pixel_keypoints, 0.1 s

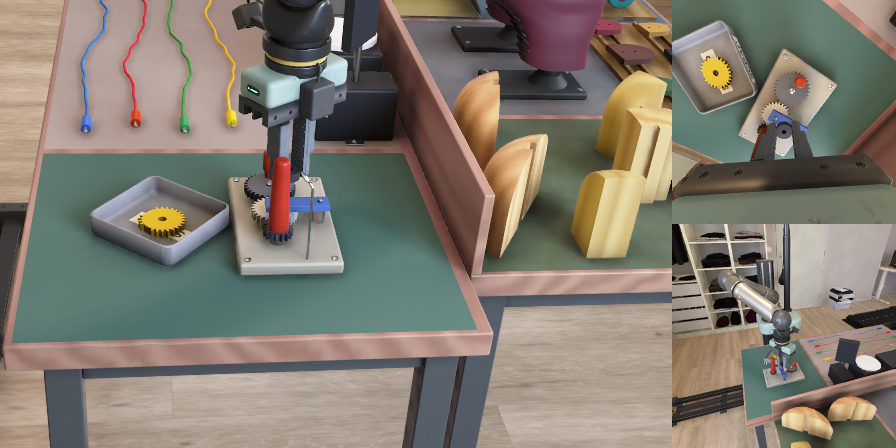R -50 -61 1153, -8 85 52, 71 -32 62, 21. Camera 642, 8 -85 -53

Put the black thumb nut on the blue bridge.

R446271497434428503446419493
